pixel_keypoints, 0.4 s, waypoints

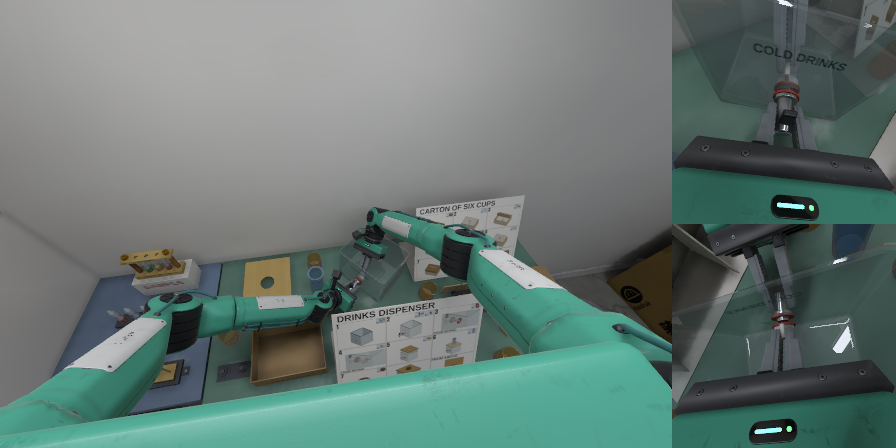R 99 174 928, -26 94 24, -73 -35 58, 5. L 63 229 917, 57 -9 82, 74 49 -46, 20. Base. Camera 897, 0 -65 -76

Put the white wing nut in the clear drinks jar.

R536522502528567506525565499 L498607501518594506514589496 B500500500
